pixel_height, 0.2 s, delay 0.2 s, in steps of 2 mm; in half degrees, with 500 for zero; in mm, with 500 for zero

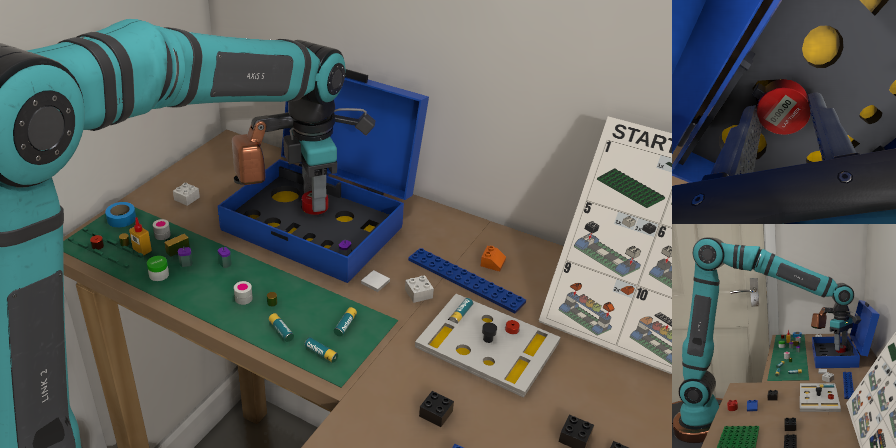R -39 759 1106, 0 100 0, 29 0 -96, 43. Camera 1582, 0 59 80, 100 0 0

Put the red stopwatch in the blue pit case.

R314197409500500500490
